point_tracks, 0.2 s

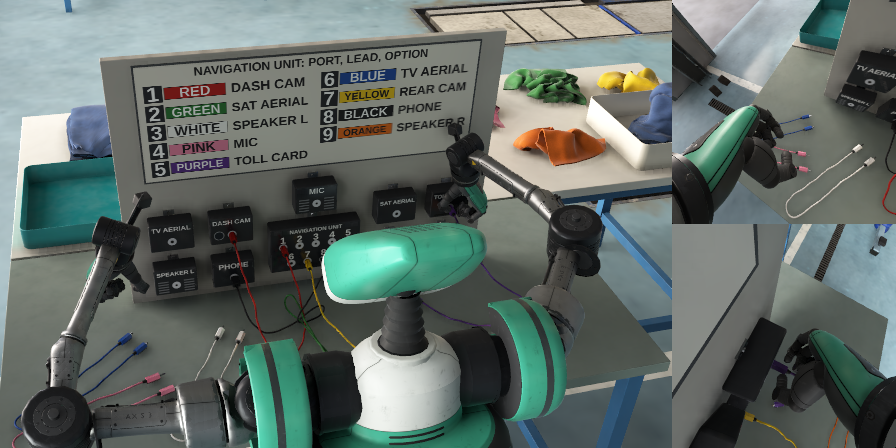R 267 -20 1954, -48 63 61, 87 24 43, 10, tips 17 29 106, 17 65 108, 7 43 72, -10 41 62, -22 40 55. L -386 128 1595, 34 64 69, 88 4 -47, 12, tips 17 -28 107, 17 -66 108, 6 -44 75, -10 -40 66, -22 -39 59. Base. Camera 1272, 3 -82 -57
0: (481.0, 180.3, 1.880)
1: (445.3, 212.9, 1.947)
2: (455.7, 216.1, 1.960)
3: (0.017, 0.029, 0.106)
4: (0.017, 0.065, 0.108)
5: (0.007, 0.043, 0.072)
6: (-0.010, 0.041, 0.062)
7: (-0.022, 0.040, 0.055)
10: (96.4, 251.8, 1.512)
11: (136.9, 291.3, 1.588)
12: (123.9, 290.0, 1.603)
13: (0.017, -0.028, 0.107)
14: (0.017, -0.066, 0.108)
15: (0.006, -0.044, 0.075)
16: (-0.010, -0.040, 0.066)
17: (-0.022, -0.039, 0.059)
base: (0.000, 0.000, 0.000)

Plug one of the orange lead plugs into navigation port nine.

0: (483.8, 184.7, 1.868)
1: (447.1, 214.6, 1.940)
2: (457.7, 217.8, 1.953)
4: (0.017, 0.065, 0.107)
5: (0.007, 0.044, 0.074)
6: (-0.010, 0.042, 0.064)
7: (-0.021, 0.038, 0.058)
10: (96.4, 251.8, 1.512)
11: (136.8, 291.3, 1.588)
12: (123.9, 290.0, 1.603)
13: (0.017, -0.028, 0.106)
14: (0.017, -0.067, 0.107)
15: (0.006, -0.043, 0.075)
16: (-0.010, -0.041, 0.066)
17: (-0.021, -0.039, 0.059)
